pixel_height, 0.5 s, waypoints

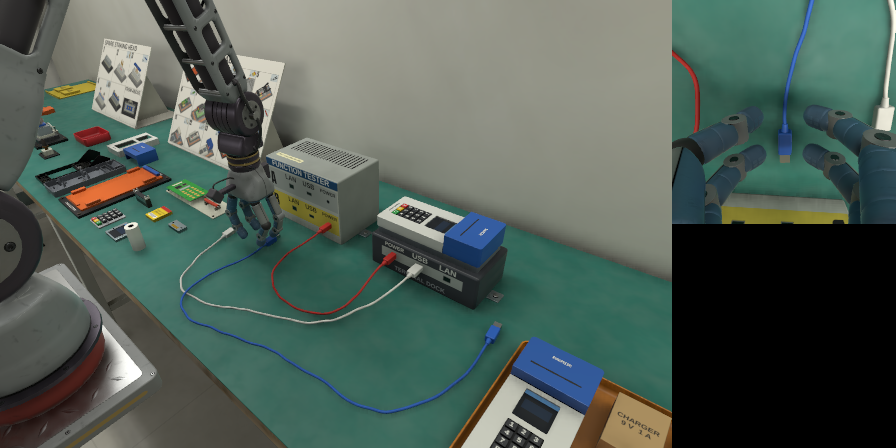R -191 478 710, 0 100 0, -81 0 59, 31, tips 18 -24 147, 18 24 146, -18 24 146, -18 -24 147. Base. Camera 525, -3 55 83, 100 6 0

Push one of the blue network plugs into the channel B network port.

R261242014498504502494t500503500i500497500m500497500r500503500 B500500500
